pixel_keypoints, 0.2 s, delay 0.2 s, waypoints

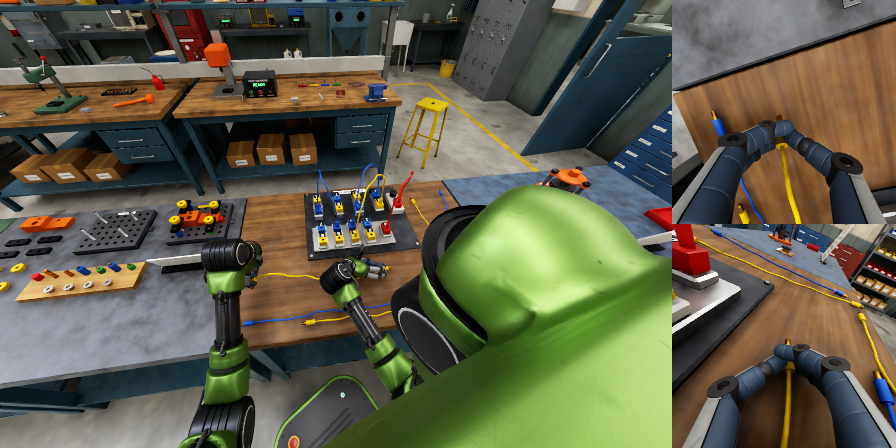R 166 158 817, 87 12 48, 41 38 -83, 0, tips 0 -5 142, 12 -2 142, -12 15 148. L -266 172 717, -15 67 72, 24 -69 69, 0, tips 0 8 144, 12 2 142, -12 -14 147. Base. Head -38 48. Camera 732, 0 -66 -75

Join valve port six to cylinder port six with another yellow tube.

R515545452543546455546550453t500510495i500496498m500478490 L413544501t500492497i500502499m500519491 B500500500 E501500
